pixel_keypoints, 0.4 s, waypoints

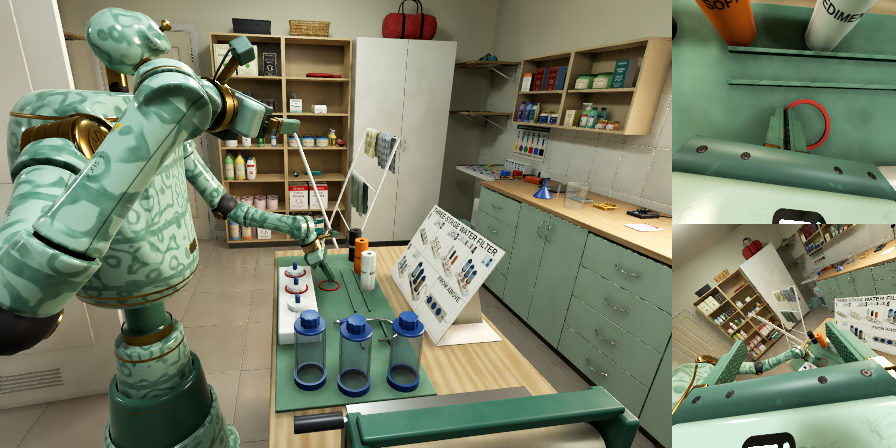R -123 -193 607, 33 -24 91, 86 47 -19, 110. L -18 184 1237, 47 83 30, -4 36 -93, 4. Base. Camera 608, 2 -94 -33

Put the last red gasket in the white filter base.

R384324500 L476525487493571483493563491
